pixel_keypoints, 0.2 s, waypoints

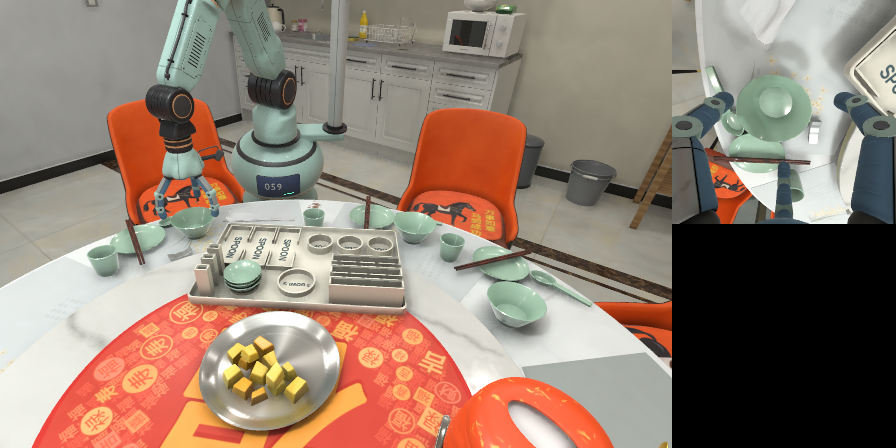R -361 -46 941, -2 85 53, 13 53 -84, 122, tips 0 -69 147, 60 35 147, -60 34 147. Base. Camera 569, 2 -84 -54

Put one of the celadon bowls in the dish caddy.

R346409517361453519348496515t500500500i500500500m500500500 B500500500
